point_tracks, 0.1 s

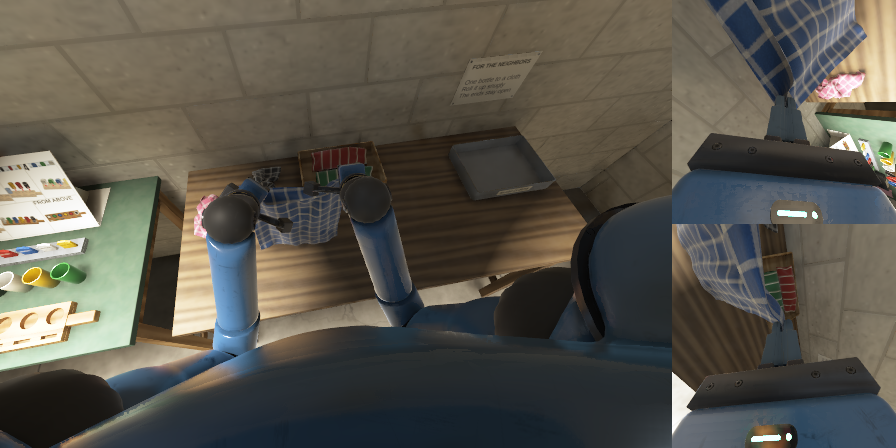R 22 -105 641, -13 -30 95, -12 -94 -31, 3. L -195 -69 623, -13 -28 95, -61 78 15, 2. Base. Camera 928, 0 -48 -88
0: (353.7, 188.3, 0.528)
1: (344.5, 184.5, 0.645)
2: (343.4, 175.2, 0.638)
10: (242.3, 204.6, 0.509)
11: (249.8, 197.5, 0.624)
12: (255.2, 189.9, 0.621)
base: (0.000, 0.000, 0.000)

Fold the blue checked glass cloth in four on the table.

0: (355.6, 188.1, 0.528)
1: (345.9, 184.5, 0.646)
2: (344.8, 174.8, 0.638)
10: (244.3, 204.2, 0.509)
11: (251.2, 197.3, 0.624)
12: (256.8, 189.4, 0.621)
base: (-0.001, -0.026, 0.000)
